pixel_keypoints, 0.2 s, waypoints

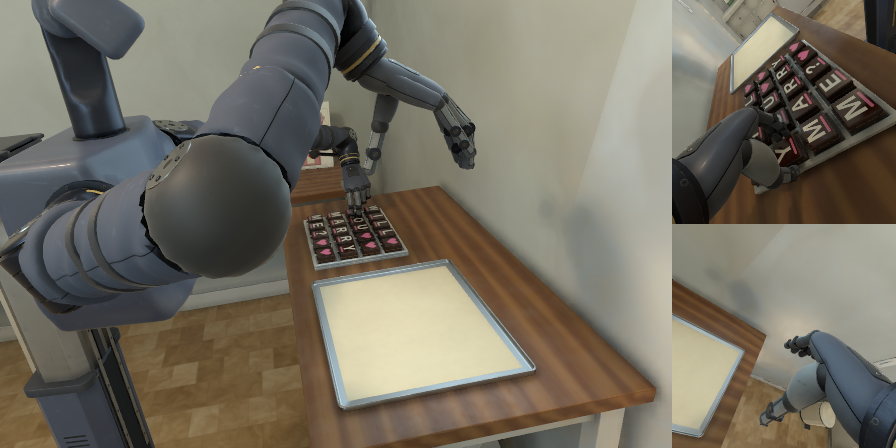R 101 -80 628, 10 91 41, 99 -11 1, 96, tips 15 -12 123, 21 106 124, 4 106 125, -13 107 122, -28 104 102. L 51 -38 1472, 11 91 40, -17 -38 91, 44, tips 15 -16 124, 24 -76 126, 6 -75 124, -10 -41 60, -21 -40 55. Camera 601, -10 -91 -41

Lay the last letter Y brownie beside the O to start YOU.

R574259500 L512422499514472502518485497t500500500i500499500m500496501r500500500l500500500
